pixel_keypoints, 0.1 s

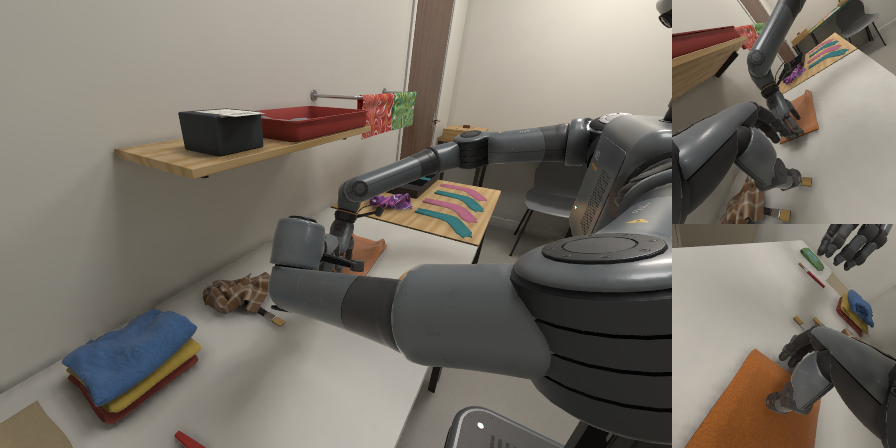R 19 127 879, 4 86 51, -46 47 -75, 54, tips 17 12 124, 27 82 125, 6 82 125, -16 83 121. L -18 108 644, 2 76 65, -16 65 -75, 54, tips 16 -12 123, 27 -82 124, 6 -82 124, -16 -82 121. Base. Camera 1317, 2 -90 -43

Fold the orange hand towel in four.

R504513502510555498501573506t500500500i500501500r500500500 L488511500487595495494552503t500500500i500499500m500500500r500500500 B500500500
